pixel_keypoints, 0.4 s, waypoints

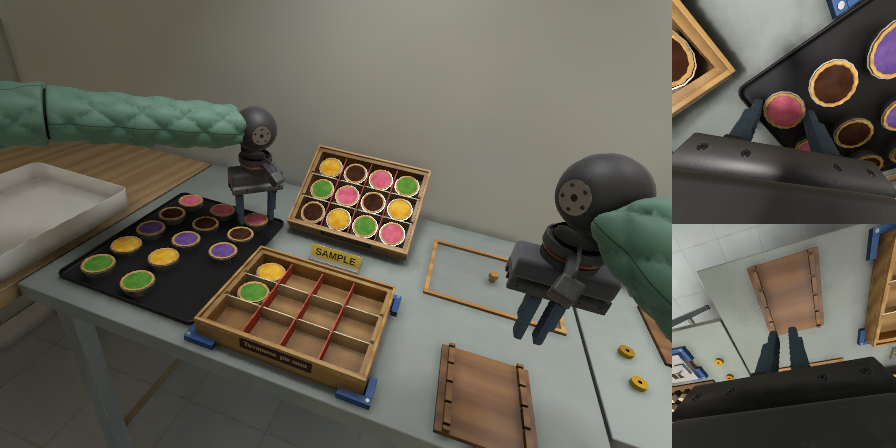R 261 144 522, -11 84 53, -94 -26 22, 14. L -185 -19 895, -10 84 54, -89 16 -42, 58. Camera 513, 11 -84 -53

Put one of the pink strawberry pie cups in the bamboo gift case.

R728553499704664500678652500 L419408493404483494435477491
